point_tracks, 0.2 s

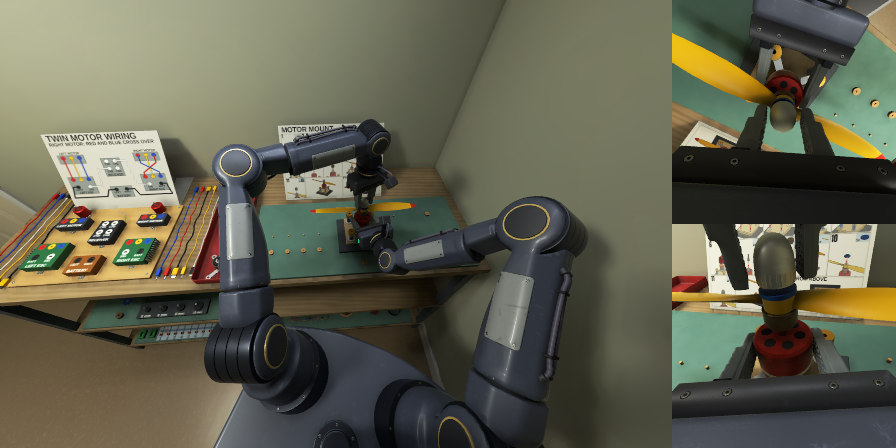R 90 -21 781, -32 -56 77, 94 -26 20, 57. L 89 -70 718, 0 62 79, -86 40 -31, 37. Base. Head 20 52. Camera 715, 0 -62 -79
0: (376.7, 237.8, 0.689)
1: (350.5, 219.7, 0.773)
2: (371.0, 214.1, 0.789)
10: (367.0, 171.3, 0.623)
11: (355.4, 204.6, 0.709)
12: (370.0, 198.1, 0.726)
base: (0.000, 0.000, 0.000)
head: (0.352, 0.901)

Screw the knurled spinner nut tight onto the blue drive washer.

0: (376.8, 237.7, 0.689)
1: (351.9, 219.2, 0.774)
2: (369.7, 214.3, 0.787)
10: (366.9, 171.4, 0.623)
11: (358.8, 207.0, 0.702)
12: (366.7, 196.0, 0.732)
head: (0.350, 0.901)
